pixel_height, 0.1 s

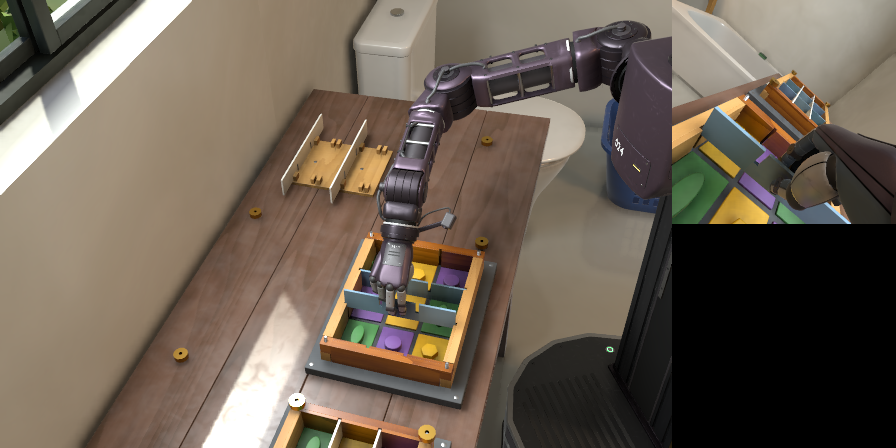R 38 999 885, -2 99 -13, -30 -13 -95, 0, tips 13 35 104, 20 45 105, 5 45 104, -8 36 47, -18 35 42. Base. Camera 1076, -5 67 74, 100 7 0

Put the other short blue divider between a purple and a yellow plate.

R399313059499500500500t506536475i495477487m499482489r500500500l500500500 B500500500
